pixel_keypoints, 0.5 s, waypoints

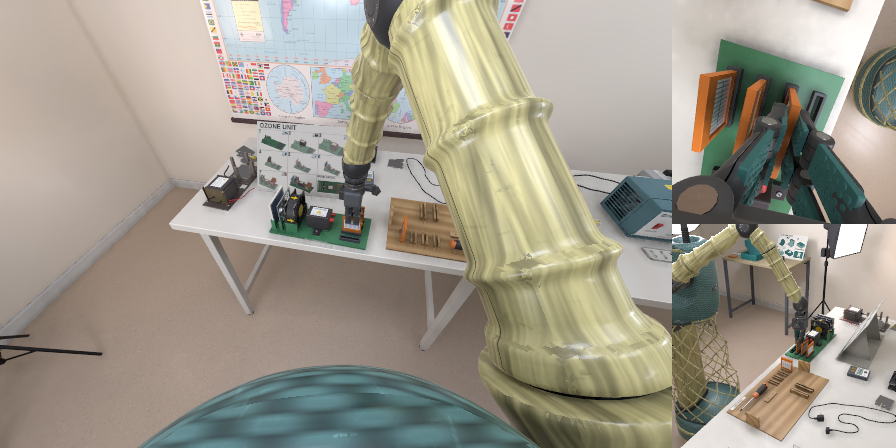R 61 -20 911, 1 69 72, -23 70 -67, 7. Camera 733, 0 -70 -72

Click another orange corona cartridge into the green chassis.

R517457512516493507515497516
